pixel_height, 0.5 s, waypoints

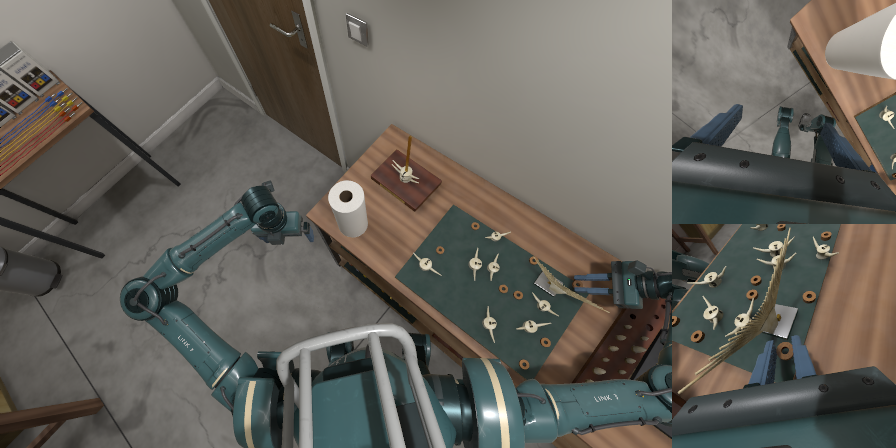R 541 978 174, -73 67 17, 22 -1 98, 23. L -237 780 279, 0 100 0, 100 0 -3, 110. Base. Camera 1032, -13 92 37, 99 14 0

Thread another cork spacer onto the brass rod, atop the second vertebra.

R558255120501510501494 L288237252 B500500500
